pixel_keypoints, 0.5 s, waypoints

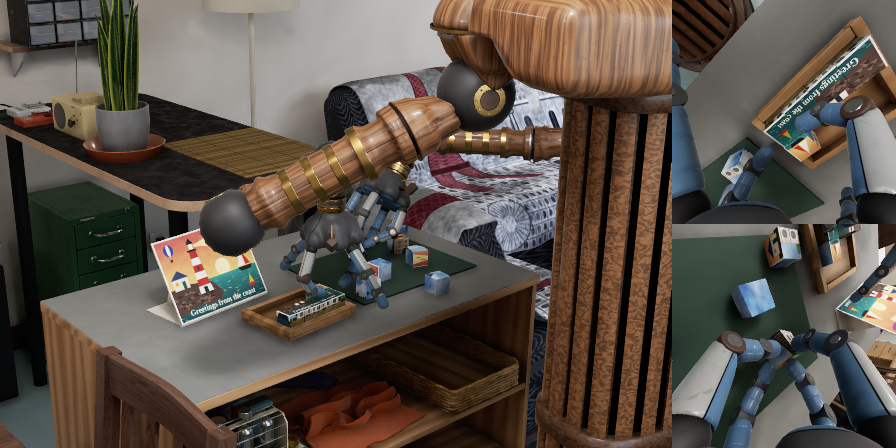R 56 38 2288, -47 86 -19, -86 -39 33, 17, tips 0 -20 175, 27 0 178, 0 17 174, -27 0 178. L -9 140 2048, 0 94 33, -70 23 -67, 46, tips 0 33 163, 145 0 158, 0 -33 163, -145 0 158. Base. Camera 857, 0 -95 -33

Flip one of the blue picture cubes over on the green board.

R546457500526527506519518494t500500499i488501495m500498499r511500495 L495515499483602498507588500t500500500i500500500m500499500r499500499 B500499500
